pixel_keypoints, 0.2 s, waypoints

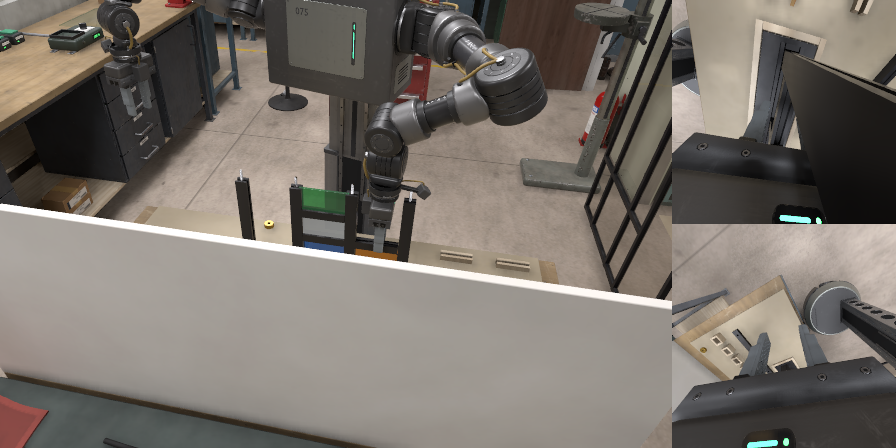R -491 -293 1235, -2 79 61, 45 -54 71, 41. L 100 39 1131, -3 83 56, -20 54 -81, 38. Base. Camera 1722, 1 -79 -62

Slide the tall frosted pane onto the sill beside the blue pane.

R293253500 L548435471542514476545491476
